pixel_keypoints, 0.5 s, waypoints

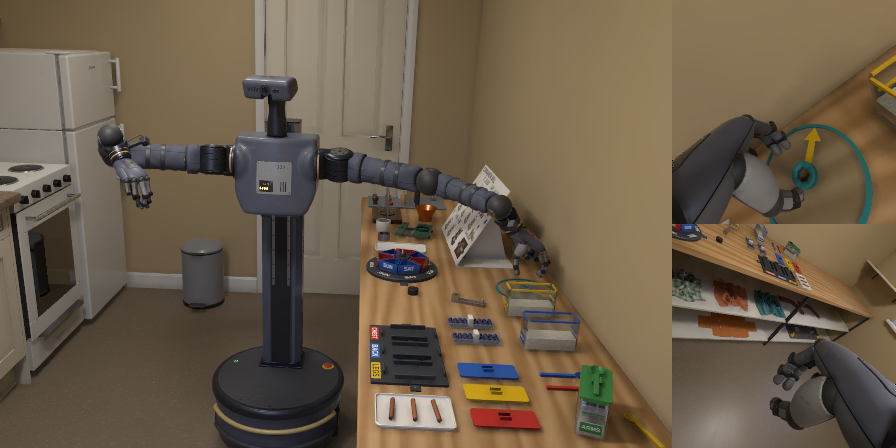R -579 -61 1879, 3 96 27, 74 16 -65, 15, tips 15 32 124, 23 62 126, 7 62 125, -10 40 66, -22 39 59. L 580 144 1903, -3 96 29, -100 -4 3, 50, tips 15 -14 124, 24 -79 126, 7 -79 125, -10 -40 66, -21 -39 59. Base. Camera 744, 3 -96 -29

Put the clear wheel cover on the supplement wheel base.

R301409500302467502310469499i500500500m500500500r500500500l500500500 L693533507676588508702589507t500501500i500500500r500500500l500500500 B500500500
